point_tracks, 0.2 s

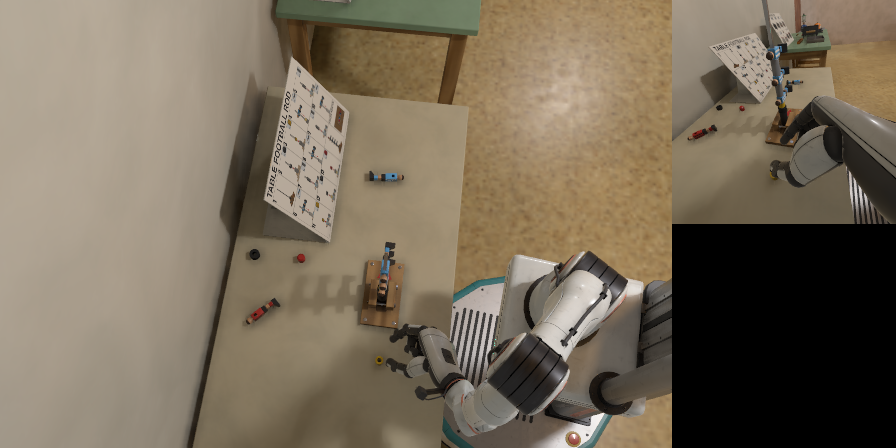R 143 311 1640, -62 17 77, 18 -92 35, 20, tips 21 37 177, 21 96 178, 9 62 105, -14 57 94, -31 56 84. Base. Camera 1759, -4 -36 -93
0: (428.6, 348.1, 1.548)
1: (392.0, 357.4, 1.634)
2: (394.4, 341.3, 1.647)
3: (0.021, 0.037, 0.177)
4: (0.021, 0.096, 0.178)
5: (0.009, 0.062, 0.105)
6: (-0.014, 0.057, 0.094)
7: (-0.031, 0.056, 0.084)
base: (0.000, 0.000, 0.000)

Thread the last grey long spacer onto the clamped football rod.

0: (446.4, 353.2, 1.568)
1: (409.9, 355.0, 1.660)
2: (415.6, 340.4, 1.673)
4: (0.022, 0.095, 0.178)
5: (0.009, 0.061, 0.106)
6: (-0.014, 0.057, 0.093)
7: (-0.030, 0.056, 0.084)
